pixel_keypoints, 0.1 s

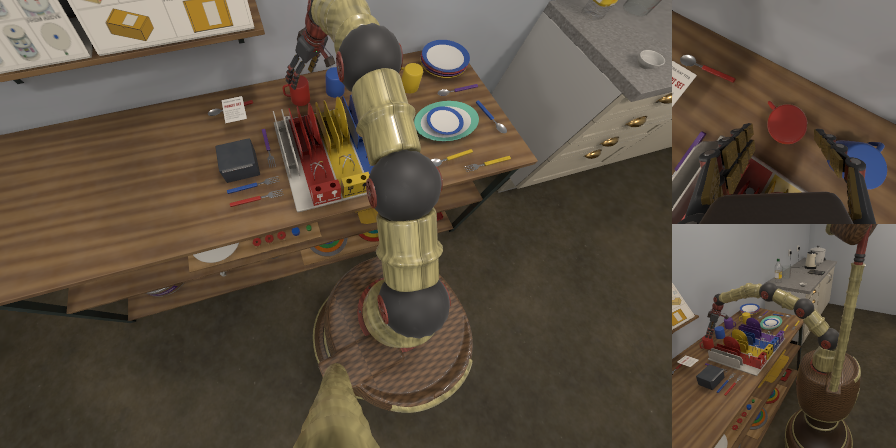R -125 -541 1008, -33 14 94, 65 -68 33, 91. Base. Camera 837, 0 -40 -92

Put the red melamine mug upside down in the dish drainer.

R471242519452291517474263518 B500500500
